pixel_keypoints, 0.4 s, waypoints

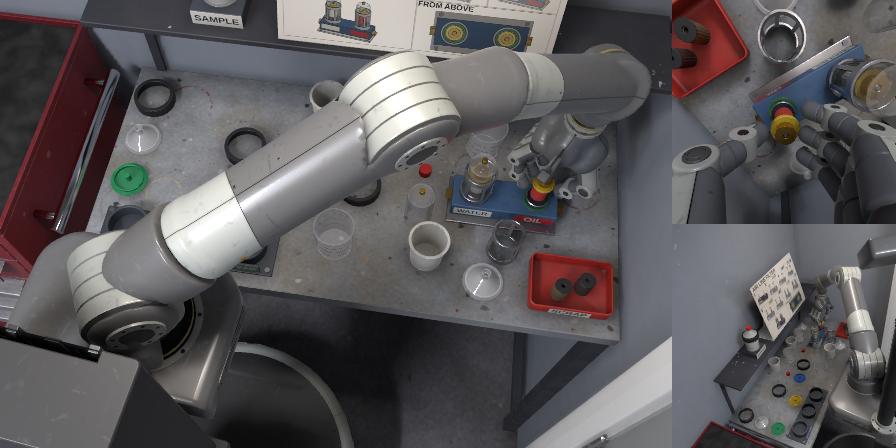R 361 -78 1233, -3 41 91, -75 -61 25, 33, tips 0 -30 176, 30 27 178, 0 27 178, -30 27 178. Base. Camera 1199, -1 -44 -90

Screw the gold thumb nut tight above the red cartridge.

R733372503719431506700428496t500513500i500488500m500489500r500488500 B500500500
